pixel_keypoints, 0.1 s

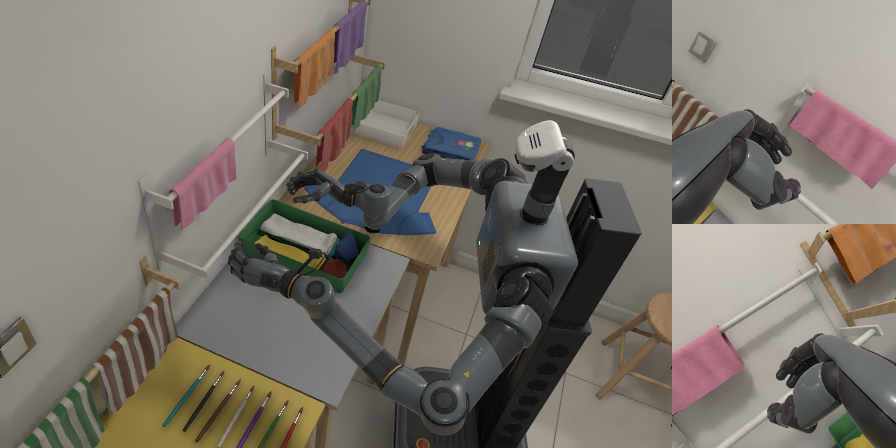R -111 -87 1521, -92 36 -14, -38 -78 49, 31, tips 17 23 124, 26 71 125, 6 71 125, -15 71 121. L -207 59 1332, -39 -48 79, 91 -4 42, 31, tips 17 -23 124, 26 -71 125, 6 -71 124, -15 -70 121. Base. Camera 1346, 7 -73 -68

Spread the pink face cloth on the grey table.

R489422485451454480445430485t500500500i500500500m500500500r500500500 L411574487408527485385531483t500501500i500500500m500500500r500499500 B500500500
